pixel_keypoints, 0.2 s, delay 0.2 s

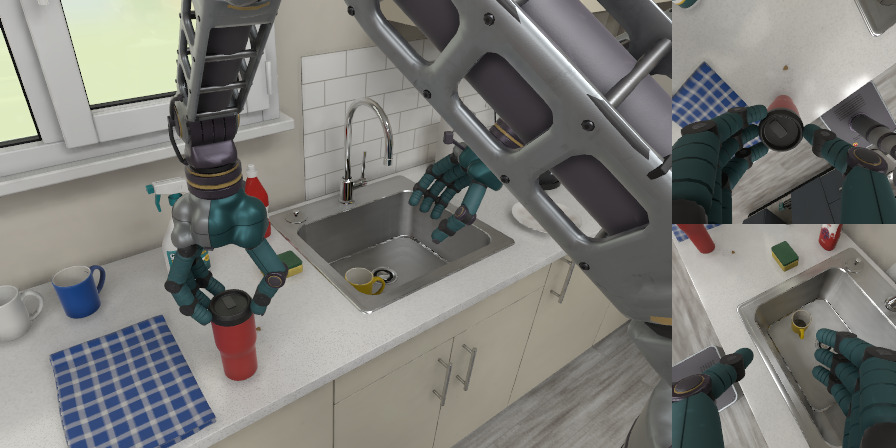R 239 -16 1160, -57 71 41, -5 -52 85, 107, tips 0 -68 232, 37 66 235, 0 67 235, -37 66 234. L -187 138 864, -1 84 55, 99 7 -9, 74, tips 0 47 232, 37 -40 233, 0 -55 235, -37 -41 233. Camera 1672, 1 -84 -54

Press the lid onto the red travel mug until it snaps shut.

R630433499604510496591469502t500499500i500500499m500500500r500501500 L388527496418611497376605496t500475493i500507498m500521497r500508498
